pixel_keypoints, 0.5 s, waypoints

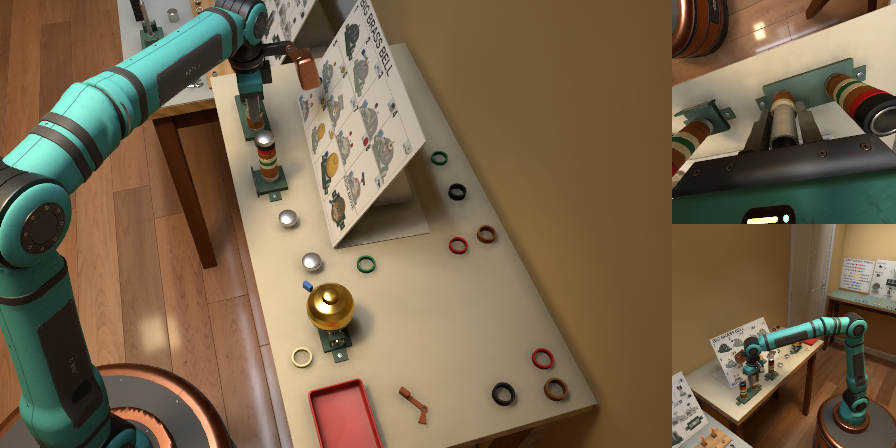R -174 -243 1277, 0 58 81, -18 -80 57, 34. Camera 959, 0 -58 -81

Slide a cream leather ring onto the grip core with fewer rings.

R411262500420345497416311504
